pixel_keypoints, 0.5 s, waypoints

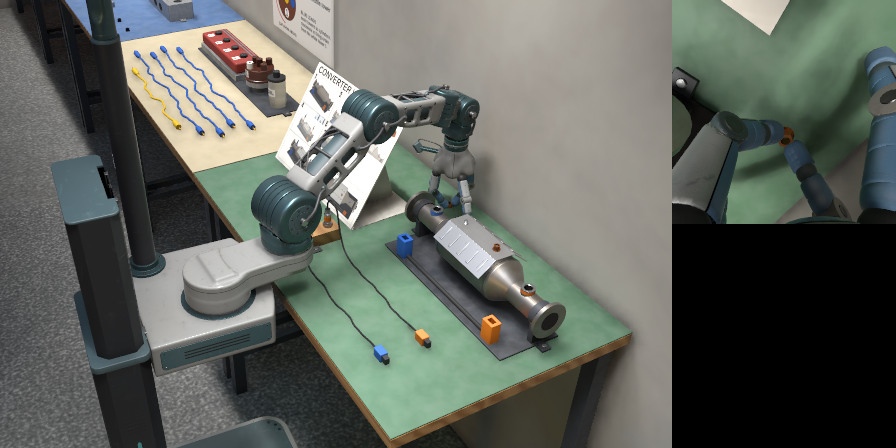R 290 -58 1965, 0 82 57, 94 -19 28, 8, tips 0 -13 157, 99 0 155, 0 14 157, -101 0 154. Base. Camera 1118, 0 -82 -57

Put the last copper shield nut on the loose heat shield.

R623367459616433461622430461t500508496i499500500m500488493r504500502 B500500500
